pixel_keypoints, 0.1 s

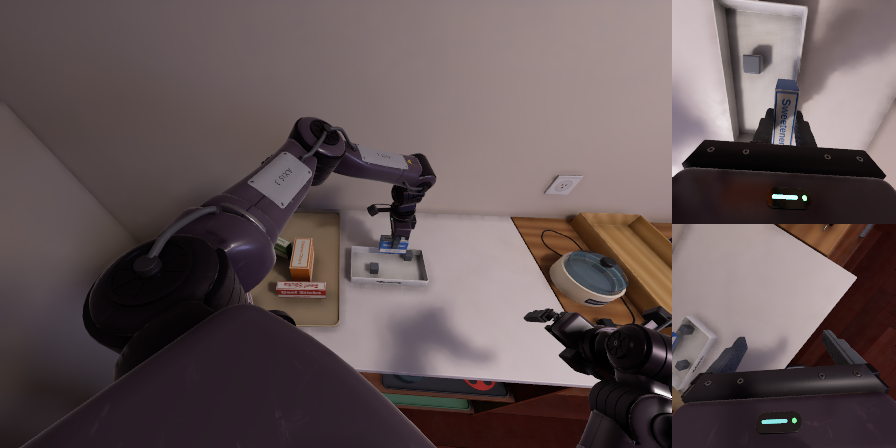R 454 240 506, 23 33 91, 61 68 -40, 110. L 192 57 811, 1 68 73, 6 -73 68, 27. Base. Head 47 47. Camera 734, 0 -68 -74

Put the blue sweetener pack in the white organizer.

R763685500 L563488506556519501557532510 B500500500
